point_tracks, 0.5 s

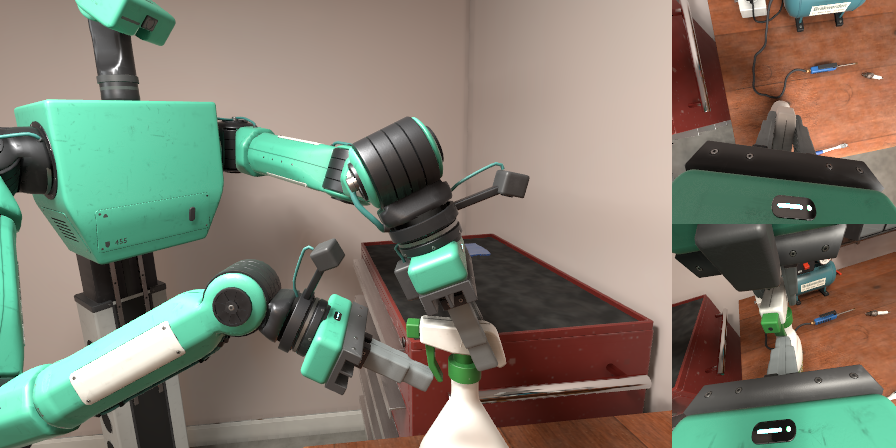R 90 163 447, 91 41 -3, -13 23 -96, 0. L 149 126 425, 44 89 11, -26 24 -94, 24. Camera 468, -5 -97 -22
0: (316.7, 328.4, 0.450)
1: (417.8, 369.4, 0.457)
2: (418.9, 380.3, 0.437)
10: (431.9, 242.8, 0.413)
11: (482.5, 358.2, 0.405)
12: (479.4, 335.9, 0.446)

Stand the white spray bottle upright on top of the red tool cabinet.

0: (303.6, 324.5, 0.455)
1: (404.9, 363.3, 0.460)
2: (405.4, 373.8, 0.441)
10: (430.2, 244.5, 0.412)
11: (478.6, 354.1, 0.415)
12: (477.4, 343.7, 0.434)
